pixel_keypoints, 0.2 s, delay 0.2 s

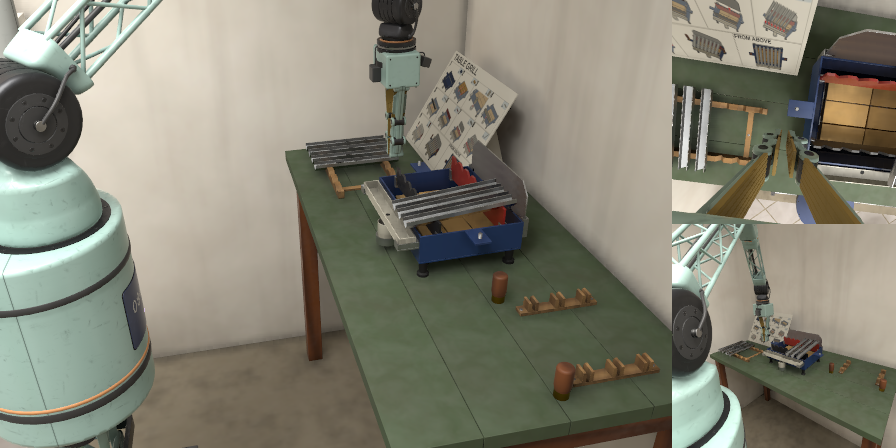R 145 -190 1645, 3 88 47, 21 46 -87, 11. Base. Camera 795, -3 -87 -49

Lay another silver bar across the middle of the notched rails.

R539311558538374556541381557 B500500500
